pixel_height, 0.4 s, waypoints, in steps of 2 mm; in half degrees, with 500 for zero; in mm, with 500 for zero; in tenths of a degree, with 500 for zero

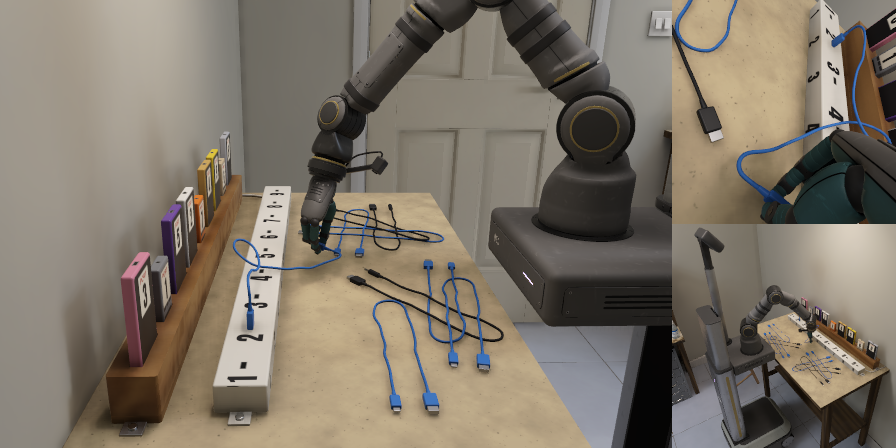R -24 382 991, 4 97 26, -50 24 -83, 0, tips 13 32 103, 14 47 105, 6 38 53. Base. Camera 1243, 0 33 95, 100 -1 0

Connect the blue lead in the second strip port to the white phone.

R321239431505564508500t501512496i502488495m500500500 B500500500
